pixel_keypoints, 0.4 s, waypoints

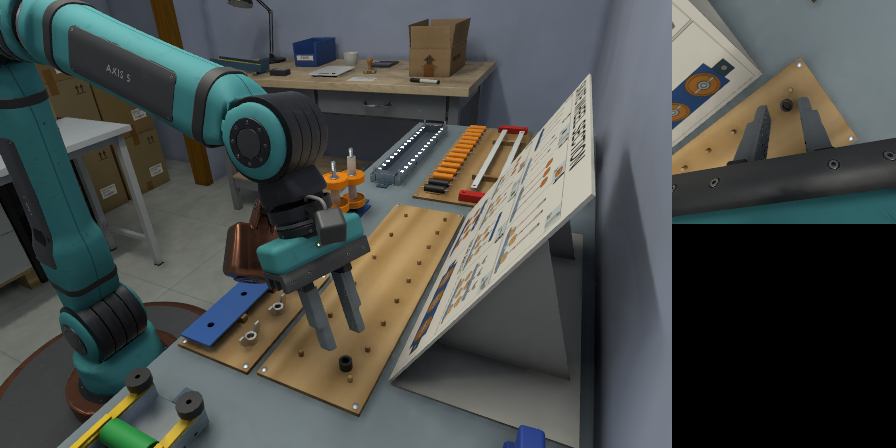R 5 119 481, 30 94 19, -78 35 -51, 31. Camera 397, -6 -87 -49

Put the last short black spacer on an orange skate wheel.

R475553543
